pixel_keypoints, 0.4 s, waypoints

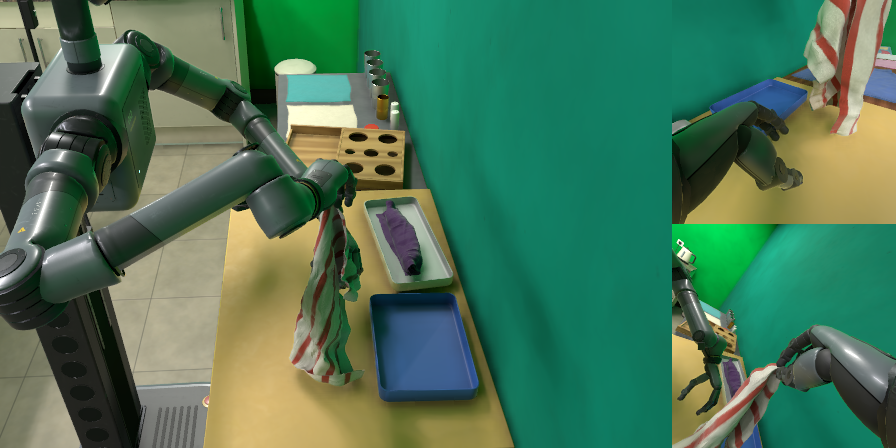R -8 -41 1102, 24 39 89, 37 -88 29, 0, tips 19 49 122, 25 65 124, 6 46 124, -13 52 121. L -16 122 1479, -33 94 8, -83 -33 45, 60, tips 17 -9 124, 27 -85 124, 6 -85 124, -16 -85 121. Base. Camera 1077, 1 -80 -60

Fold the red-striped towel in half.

R484402521493456522496442523t500505498i500498500m500498499r500500500 L509505500477567501507587499t500500500i500500500m500500500r500500500 B500500500
